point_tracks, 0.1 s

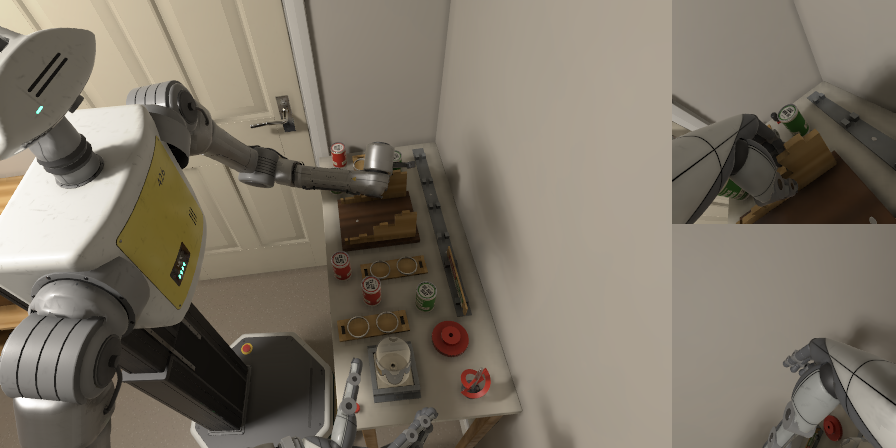R 80 240 598, 53 -72 45, 82 57 -5, 104, tips 9 -10 133, 25 112 135, 7 113 135, -11 113 131. L 155 -133 1331, 14 62 77, 3 78 -63, 26, tips 15 -30 135, 25 -72 135, 7 -72 135, -11 -82 131. Base. Camera 1894, -11 -59 -80
0: (347.2, 473.5, 0.544)
1: (355.2, 365.2, 0.601)
2: (426.5, 416.5, 0.595)
3: (0.009, -0.010, 0.133)
4: (0.025, 0.112, 0.135)
5: (0.007, 0.113, 0.135)
6: (-0.011, 0.113, 0.131)
10: (381.6, 152.9, 1.239)
11: (384.3, 186.3, 1.317)
12: (382.7, 176.1, 1.346)
13: (0.015, -0.030, 0.135)
14: (0.025, -0.072, 0.135)
15: (0.007, -0.072, 0.135)
16: (-0.011, -0.082, 0.131)
base: (0.000, 0.000, 0.000)

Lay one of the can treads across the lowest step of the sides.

0: (347.2, 473.3, 0.544)
1: (355.2, 365.0, 0.601)
2: (426.5, 416.4, 0.595)
10: (380.0, 147.1, 1.228)
11: (381.7, 181.3, 1.306)
12: (381.9, 170.9, 1.335)
13: (0.015, -0.029, 0.135)
15: (0.006, -0.071, 0.135)
16: (-0.011, -0.081, 0.131)
